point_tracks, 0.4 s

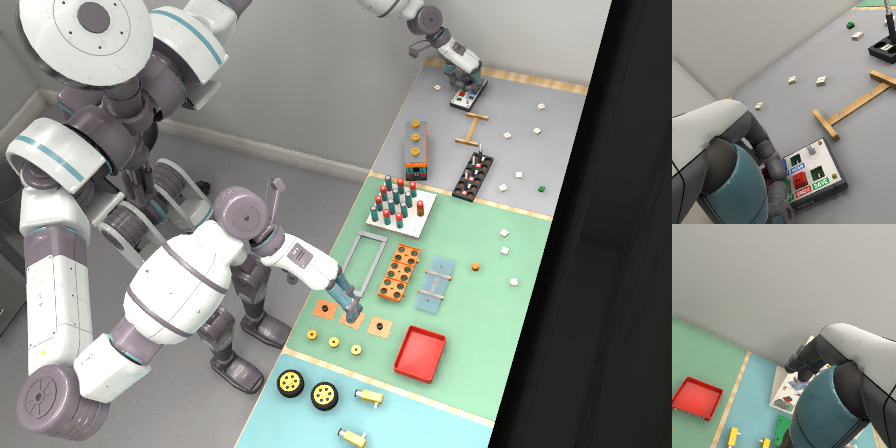R -25 133 1322, 14 56 82, 83 38 -40, 119, tips 21 -14 152, 30 130 154, 6 130 155. L 395 -412 2100, 21 59 78, -88 -24 42, 0, tips 22 -48 132, 27 -70 135, 9 -55 79. Base. Camera 1558, -14 -56 -82
0: (311.5, 260.0, 1.224)
1: (292.7, 277.5, 1.350)
2: (352.4, 307.9, 1.294)
3: (0.021, -0.014, 0.152)
4: (0.030, 0.130, 0.154)
5: (0.006, 0.130, 0.155)
10: (461.7, 57.4, 2.006)
11: (461.3, 87.3, 2.104)
12: (467.5, 88.4, 2.095)
13: (0.022, -0.048, 0.132)
14: (0.027, -0.070, 0.135)
15: (0.009, -0.055, 0.079)
base: (0.000, 0.000, 0.000)

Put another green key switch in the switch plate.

0: (312.8, 258.6, 1.224)
1: (293.8, 276.3, 1.350)
2: (353.6, 306.7, 1.294)
10: (462.0, 54.6, 1.996)
11: (461.4, 84.8, 2.094)
12: (467.7, 85.8, 2.086)
13: (0.022, -0.048, 0.131)
14: (0.027, -0.069, 0.135)
